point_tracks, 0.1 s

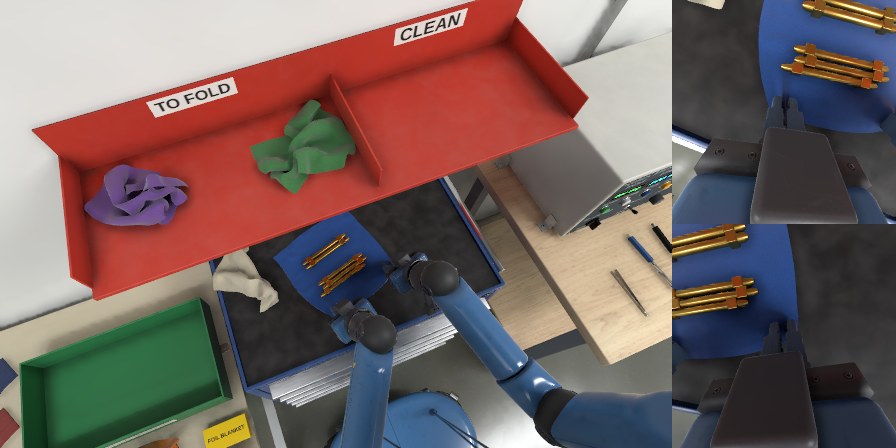R 139 111 1025, -31 0 95, 78 -57 26, 11. L 7 210 979, -31 -1 95, 78 -57 26, 8. Base. Camera 991, -2 -44 -90
0: (413.2, 272.4, 0.911)
1: (385.1, 270.4, 1.021)
2: (394.2, 263.2, 1.029)
10: (355.9, 321.1, 0.865)
11: (342.5, 305.8, 0.983)
12: (333.4, 313.1, 0.975)
base: (0.000, 0.000, 0.000)

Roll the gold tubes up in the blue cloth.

0: (412.9, 272.8, 0.916)
1: (385.4, 270.8, 1.027)
2: (393.5, 264.3, 1.034)
10: (355.7, 320.8, 0.869)
11: (342.3, 306.1, 0.987)
12: (333.3, 313.2, 0.979)
